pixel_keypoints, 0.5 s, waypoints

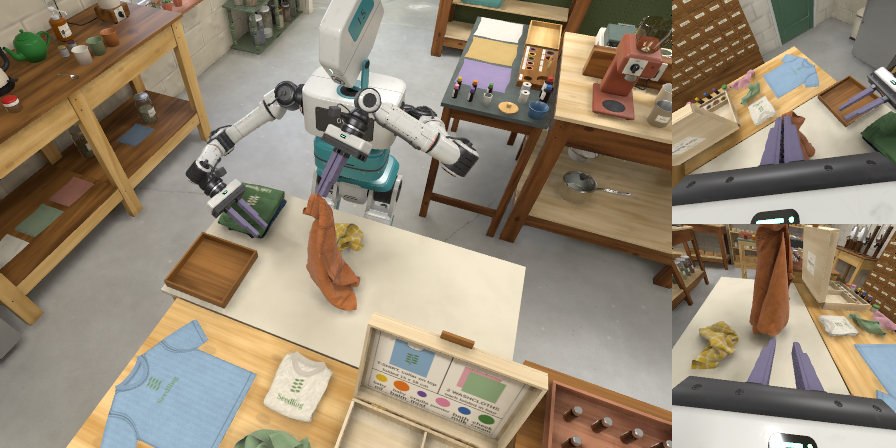R -242 16 1331, 73 68 4, -56 63 -53, 30. L -36 -86 1118, -45 88 17, -70 -46 55, 3. Base. Camera 2018, 0 -64 -76

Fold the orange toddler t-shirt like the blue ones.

R395467499428499499418513499 L506389500482446502489454498 B500500500
